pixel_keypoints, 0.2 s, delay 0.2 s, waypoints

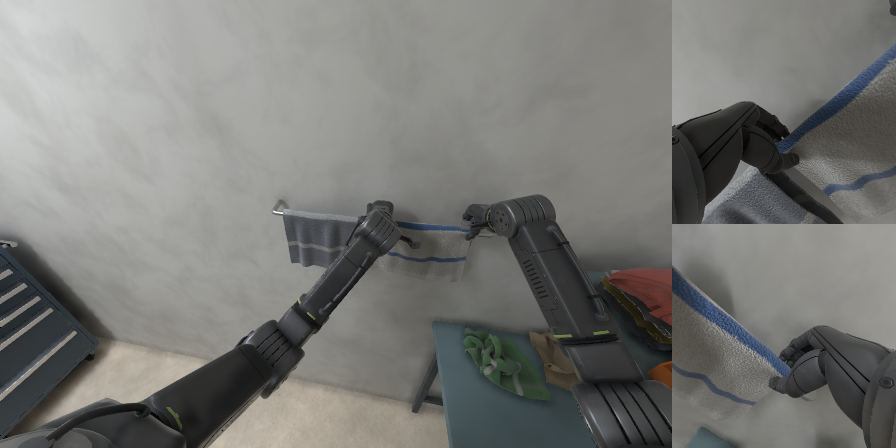R 338 20 629, 5 62 78, 14 -78 61, 17, tips 13 23 105, 18 53 105, 3 53 104, -11 52 103, -23 51 92. L 130 -2 662, 12 38 92, -18 92 -36, 17, tips 13 -23 105, 18 -53 106, 3 -53 105, -11 -50 102, -23 -50 92. Base. Head 20 34. Camera 1628, 0 -82 -57

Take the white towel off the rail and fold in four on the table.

R650459491631513501629502487t501518494i500493498m500499499r500497499l500501500 L550465494547502499547490491t502481494i499509497m501503499r500501500l500501500 B500500500 E499500
